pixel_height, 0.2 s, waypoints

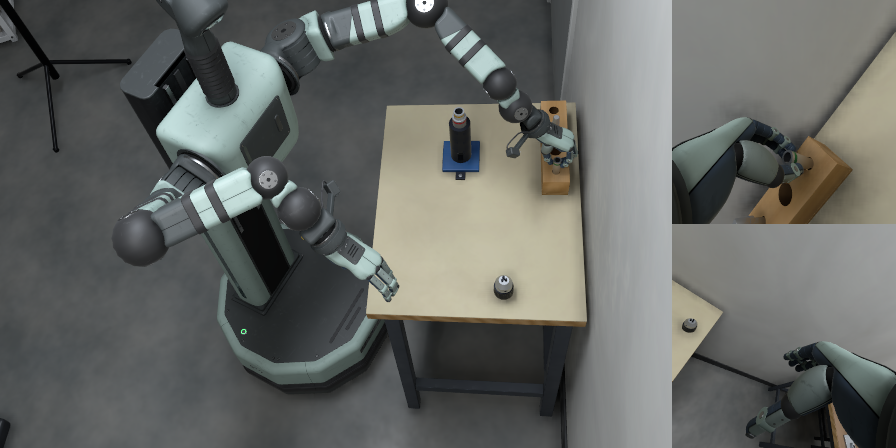R -143 1215 631, 0 100 0, 86 0 -51, 81, tips 13 -10 103, 18 89 104, 3 90 105, -11 90 102. L 259 1516 1043, 1 100 1, -98 1 20, 14, tips 13 -26 105, 20 -52 106, 5 -52 106, -8 -34 55. Base. Camera 1611, -14 84 52, 99 16 0

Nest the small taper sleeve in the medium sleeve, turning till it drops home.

R368275396500500500500 L556160096500500500486t501491497i499505498m500504498r500500498 B500500500
